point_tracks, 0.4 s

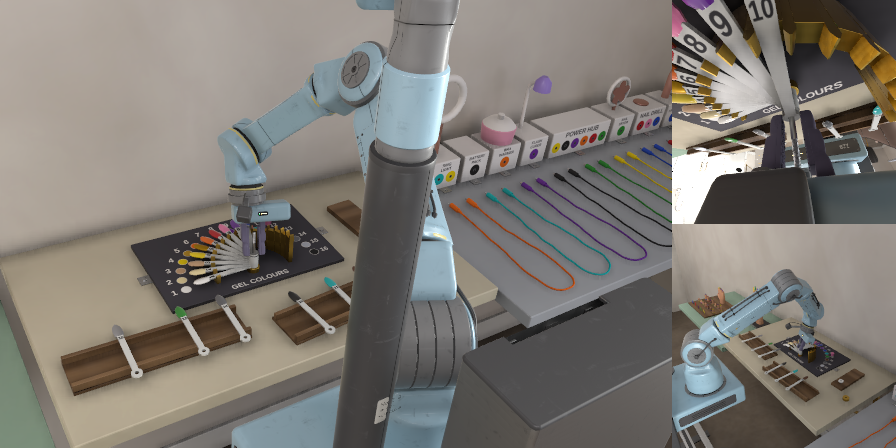R -163 46 1378, 2 98 22, 96 -8 27, 17. Base. Camera 1679, 8 -83 -56
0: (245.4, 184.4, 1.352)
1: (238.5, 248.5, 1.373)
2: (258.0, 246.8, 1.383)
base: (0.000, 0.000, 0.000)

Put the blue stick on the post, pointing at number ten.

0: (245.4, 184.8, 1.352)
1: (234.5, 249.2, 1.371)
2: (262.0, 246.7, 1.385)
